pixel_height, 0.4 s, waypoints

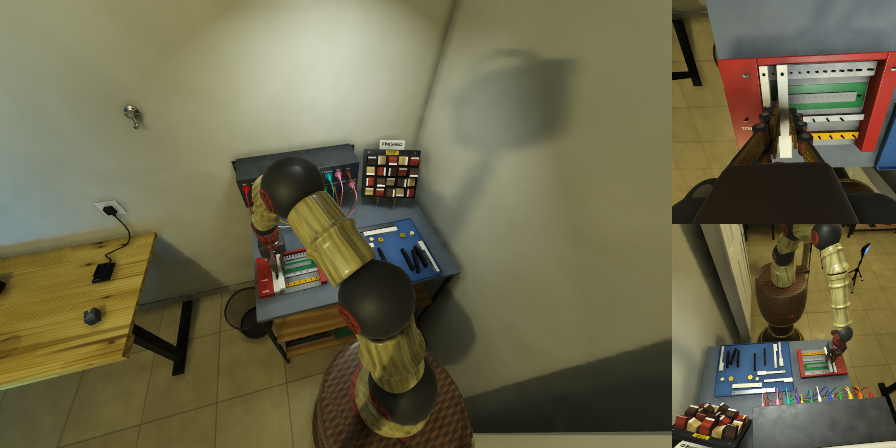R -230 899 527, 0 100 0, 97 0 26, 14. Base. Camera 963, 0 76 64, 100 0 0

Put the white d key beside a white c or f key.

R279267053500500500495 B500500500
